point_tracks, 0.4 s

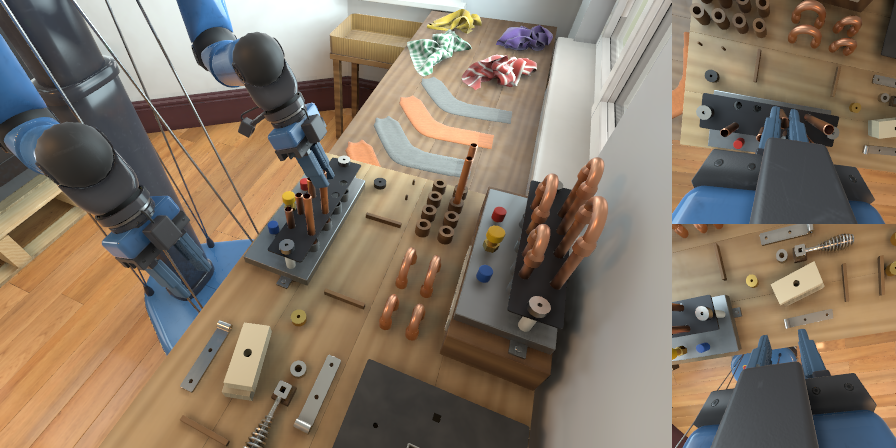R -220 80 578, 38 72 59, -41 70 -59, 40. L -25 -86 699, 41 72 56, -41 69 -59, 14. Base. Camera 628, -3 -66 -75
0: (135.0, 218.1, 0.508)
1: (201.5, 260.8, 0.596)
2: (176.1, 291.6, 0.561)
10: (290.2, 118.8, 0.632)
11: (317.5, 181.9, 0.689)
12: (325.5, 170.4, 0.709)
base: (0.000, 0.000, 0.000)

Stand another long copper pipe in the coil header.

0: (134.9, 218.1, 0.508)
1: (201.4, 260.7, 0.596)
2: (176.1, 291.6, 0.561)
10: (290.8, 122.7, 0.637)
11: (319.5, 182.6, 0.698)
12: (324.2, 175.8, 0.710)
